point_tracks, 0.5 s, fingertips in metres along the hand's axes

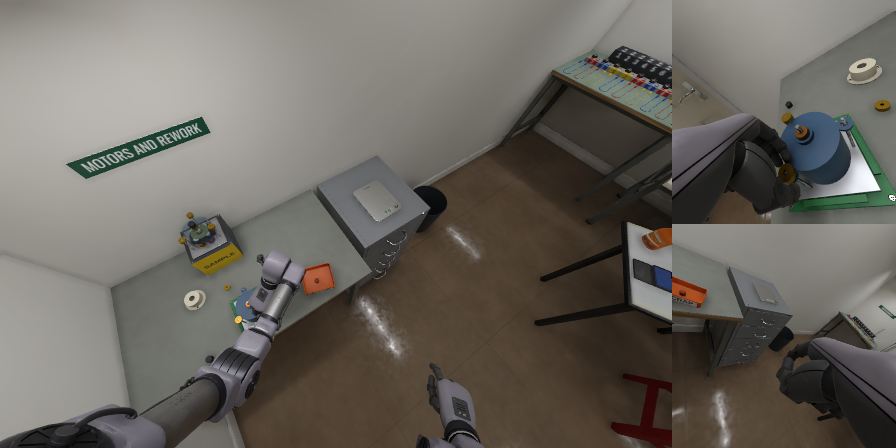R 261 452 632, 0 50 86, 31 -82 48, 0, tips 32 78 94, 26 110 121, 5 41 64, -11 37 59, -27 36 54. L -264 291 886, 0 50 87, 59 -70 40, 31, tips 15 -24 124, 23 -70 125, 5 -70 126, -11 -40 66, -27 -38 60. Base. Camera 1019, 0 -50 -87
0: (451.8, 398.7, 0.528)
1: (432.4, 396.9, 0.627)
2: (433.2, 388.1, 0.636)
3 thumb: (0.032, 0.078, 0.094)
4 index: (0.026, 0.110, 0.121)
5 middle: (0.005, 0.041, 0.064)
6 ring: (-0.011, 0.037, 0.059)
7 little: (-0.027, 0.036, 0.054)
10: (254.9, 293.1, 0.782)
11: (269.1, 295.2, 0.896)
12: (259.3, 306.6, 0.875)
13 thumb: (0.015, -0.024, 0.124)
14 index: (0.023, -0.070, 0.125)
15 middle: (0.005, -0.070, 0.126)
16 ring: (-0.011, -0.040, 0.066)
17 little: (-0.027, -0.038, 0.060)
base: (0.000, 0.000, 0.000)

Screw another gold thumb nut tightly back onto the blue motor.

0: (451.8, 398.7, 0.528)
1: (432.4, 396.9, 0.627)
2: (433.2, 388.2, 0.636)
4 index: (0.027, 0.110, 0.121)
5 middle: (0.005, 0.040, 0.064)
6 ring: (-0.011, 0.038, 0.058)
10: (254.8, 293.0, 0.782)
11: (267.8, 296.8, 0.893)
12: (260.4, 304.9, 0.878)
13 thumb: (0.015, -0.031, 0.124)
14 index: (0.022, -0.063, 0.125)
15 middle: (0.005, -0.061, 0.125)
16 ring: (-0.012, -0.040, 0.066)
17 little: (-0.027, -0.038, 0.059)
